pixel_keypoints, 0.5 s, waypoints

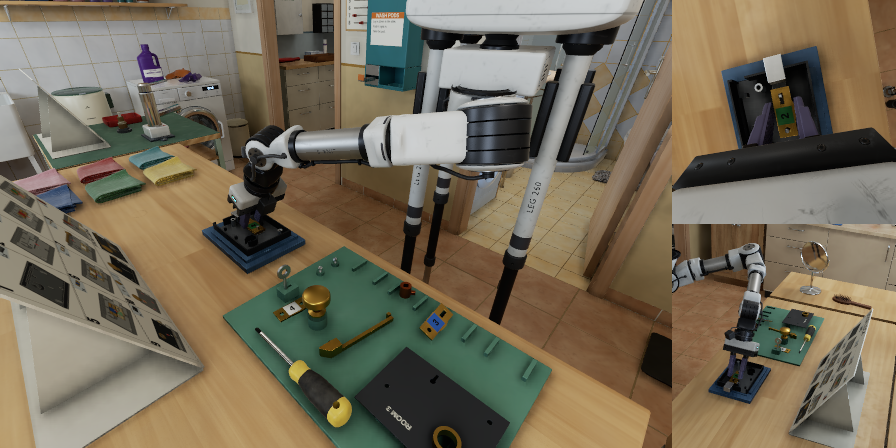R -194 -10 772, -33 56 76, 72 -36 59, 28. Base. Camera 435, -1 -85 -52

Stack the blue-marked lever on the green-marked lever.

R423438496403497490427482502 B500500500
